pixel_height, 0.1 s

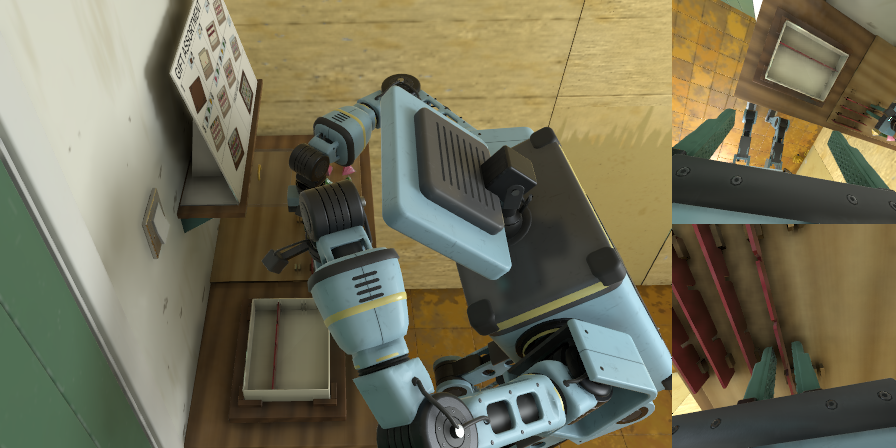R -73 1120 1073, 0 100 0, -100 0 -2, 20. L -24 779 611, -5 99 16, -18 -16 97, 110. Camera 1150, -1 72 69, 100 1 0

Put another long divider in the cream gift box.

R312227025500500500500 L327287371500500500500
